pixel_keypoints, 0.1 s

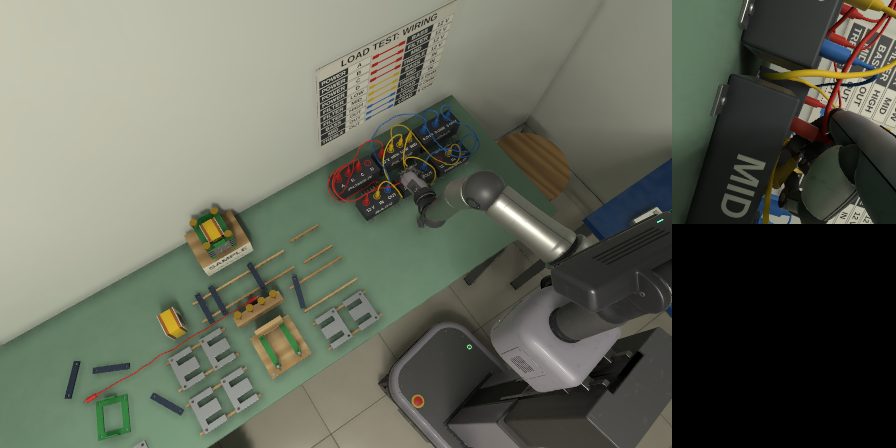R 243 -166 1470, 30 -58 76, -86 -51 -5, 0, tips 1 33 87, 17 39 90, 6 38 53, -8 36 47. Base. Camera 1329, 1 -40 -92

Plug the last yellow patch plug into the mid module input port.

R570450502580423502575418502t512515493i503490491m500499501r500500500 B500500500
